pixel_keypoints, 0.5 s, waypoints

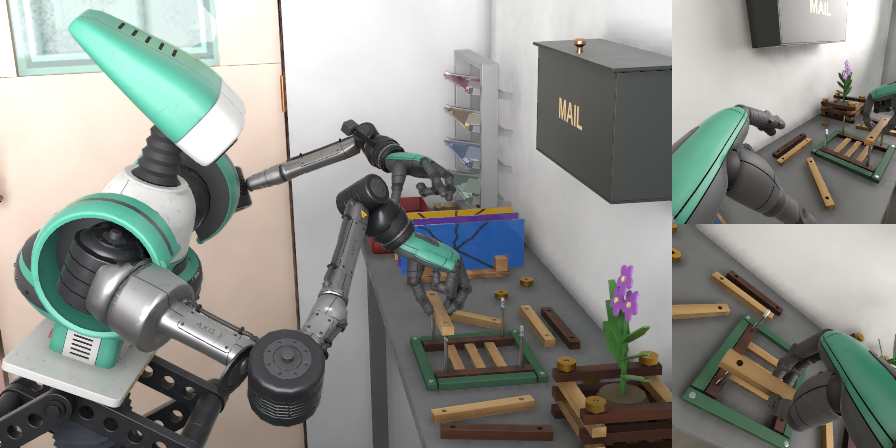R 160 129 1402, 10 95 30, 99 -11 4, 14, tips 16 33 124, 23 62 125, 6 63 125, -10 43 56, -22 42 51. L 156 -38 1680, 6 88 -47, -80 33 50, 96, tips 15 12 123, 24 -105 124, 6 -106 125, -10 -40 66, -21 -39 60. Base. Camera 641, -4 -96 -29

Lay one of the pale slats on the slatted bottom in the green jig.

R596521501594630501606627501t501505499i500497499m500498499r500499500l501500500 L575388500t500500500m500500500r500500500l500500500
